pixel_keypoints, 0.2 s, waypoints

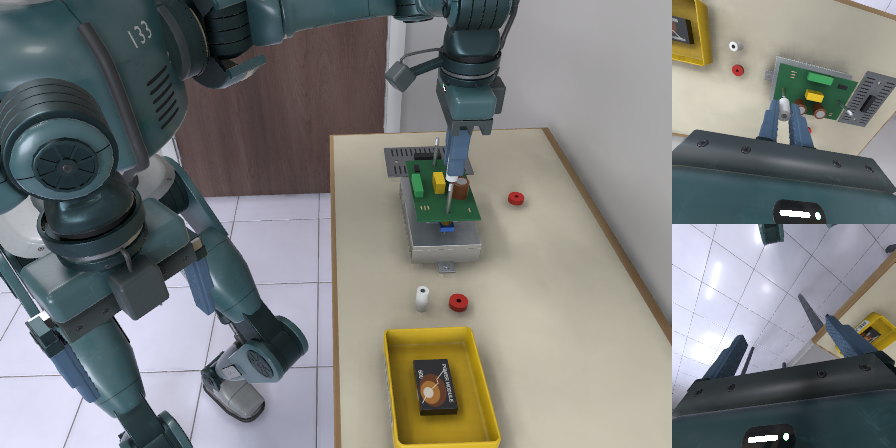R -167 103 463, 3 75 66, 67 -51 54, 110. L 157 -83 692, 3 75 66, -1 -66 75, 15. Base. Camera 1325, -3 -75 -66

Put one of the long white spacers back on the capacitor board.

R269526500 L627292511614407506618426513
